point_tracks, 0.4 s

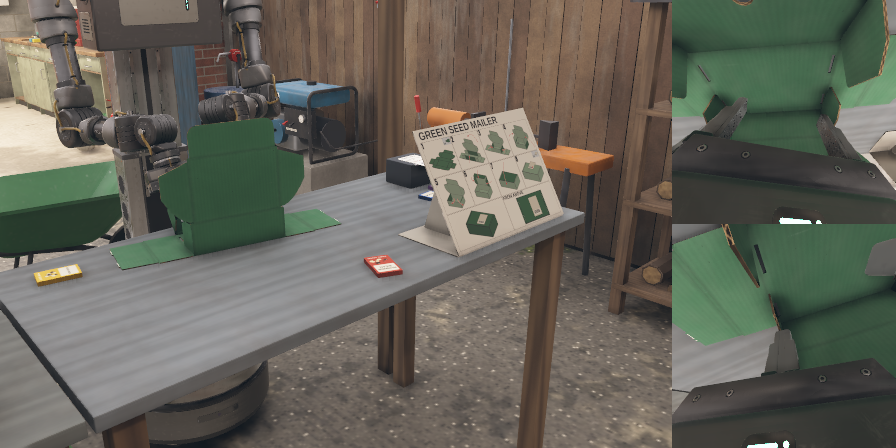R -351 -19 1505, 31 95 4, 87 -30 39, 0. L -254 -75 1608, 19 98 3, 97 -19 16, 98. Base. Camera 574, -2 -94 -34
0: (167.4, 165.6, 1.499)
1: (179.8, 216.1, 1.501)
2: (188.0, 213.6, 1.509)
10: (223.6, 145.2, 1.605)
11: (256.3, 188.5, 1.617)
12: (209.2, 197.1, 1.598)
base: (0.000, 0.000, 0.000)

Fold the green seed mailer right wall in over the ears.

0: (167.8, 168.5, 1.500)
1: (179.9, 219.0, 1.502)
2: (188.3, 216.4, 1.510)
10: (237.5, 128.2, 1.644)
11: (264.9, 169.8, 1.614)
12: (229.8, 179.1, 1.677)
